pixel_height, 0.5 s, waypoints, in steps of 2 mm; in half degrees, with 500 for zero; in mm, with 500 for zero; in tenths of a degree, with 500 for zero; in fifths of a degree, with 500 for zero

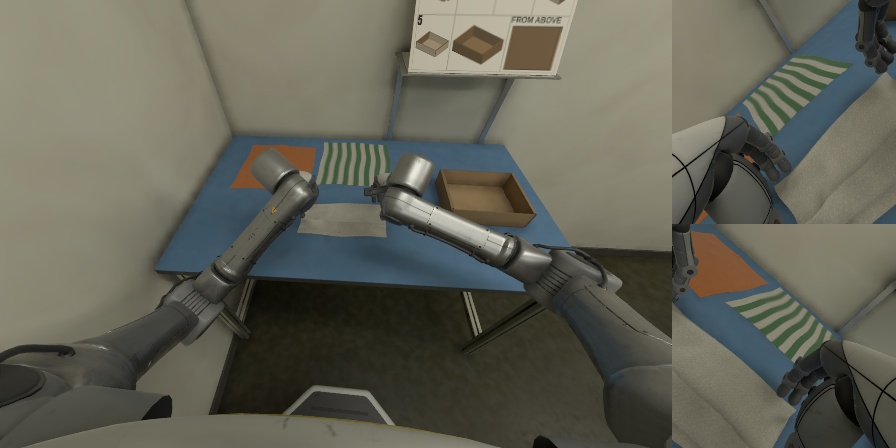R 129 534 512, 0 100 0, -9 0 100, 56, tips 13 15 134, 25 86 135, 7 87 135, -11 87 131. L -86 534 519, 0 100 0, -26 0 -97, 56, tips 13 -15 134, 25 -87 135, 6 -87 135, -11 -87 132. Base. Head 5 50. Camera 1416, 0 77 64, 100 0 0

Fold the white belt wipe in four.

R371202439500460502500t500500499i500500500m500500500r500500500 L313207439500540499499t500500500i500500500m500500500r500500500 B500500500
